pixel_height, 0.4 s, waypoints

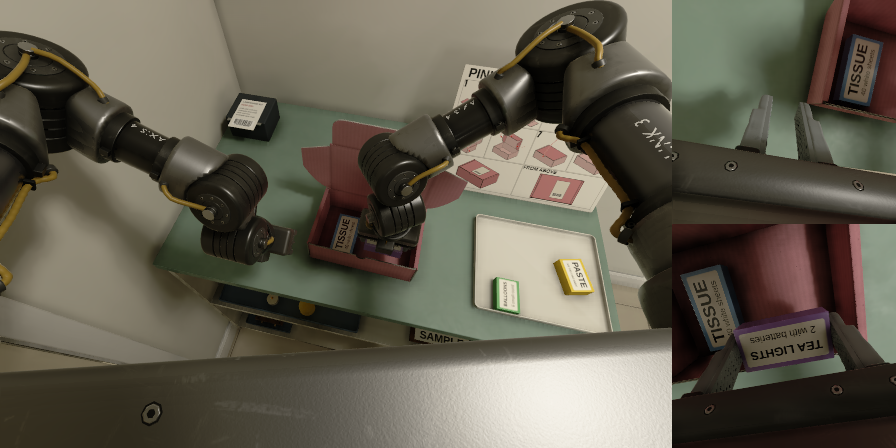R 106 629 315, 6 97 22, 97 0 -26, 81. L -120 599 313, 12 88 47, 97 0 -25, 24. Base. Camera 729, 0 87 49, 100 0 0

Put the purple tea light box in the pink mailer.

R381251036500499500499 L278234130500500500500 B500500500
